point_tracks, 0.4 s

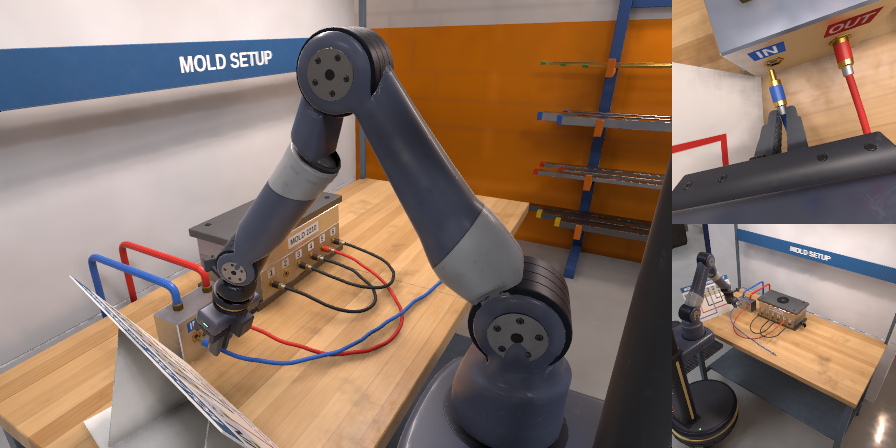R -219 227 840, -32 77 55, 53 -34 78, 9. Base. Camera 588, -3 -92 -39
0: (229.9, 301.1, 0.774)
1: (212.1, 348.8, 0.829)
2: (223.6, 340.1, 0.852)
base: (0.000, 0.000, 0.000)

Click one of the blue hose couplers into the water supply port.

0: (228.6, 298.8, 0.782)
1: (212.8, 344.8, 0.840)
2: (220.8, 338.8, 0.856)
